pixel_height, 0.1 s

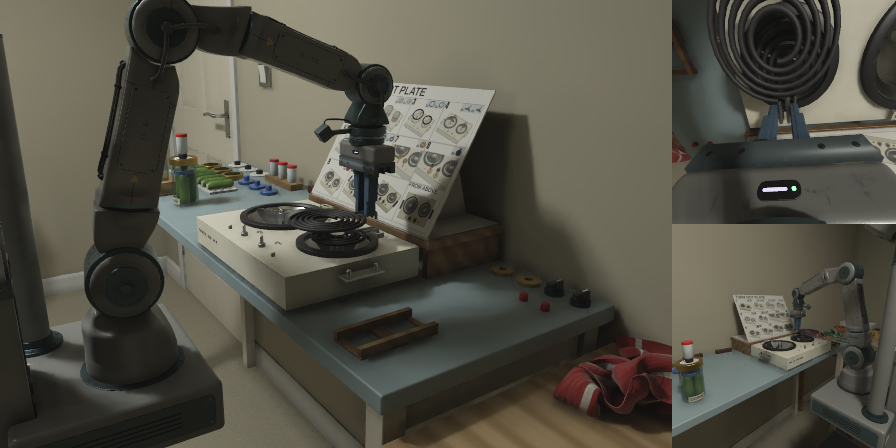R 55 281 1021, -1 100 -1, -54 0 84, 17. Base. Camera 412, 0 29 96, 100 0 0

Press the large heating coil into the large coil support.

R350199131500500500483 B500500500
